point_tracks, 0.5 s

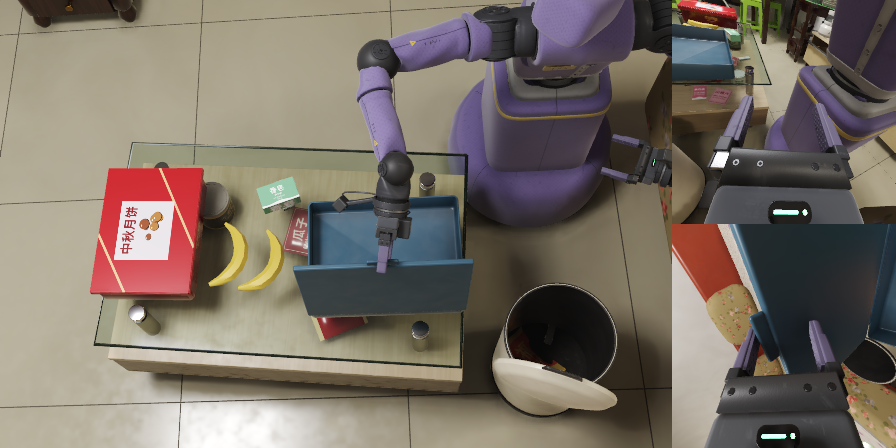R 91 71 1596, -10 96 26, 18 -24 96, 56. L 583 -145 1785, -91 -30 28, 37 -90 23, 68. Camera 2212, -8 -37 -92
0: (391.0, 198.8, 1.565)
1: (380.8, 266.2, 1.559)
2: (385.7, 254.9, 1.632)
10: (669.6, 170.7, 1.752)
11: (617.6, 136.0, 1.795)
12: (605.3, 172.8, 1.775)

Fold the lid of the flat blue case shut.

0: (392.2, 152.7, 1.621)
1: (377.0, 216.4, 1.612)
2: (383.7, 209.5, 1.685)
10: (669.5, 170.8, 1.751)
11: (617.5, 136.1, 1.795)
12: (605.2, 172.9, 1.775)
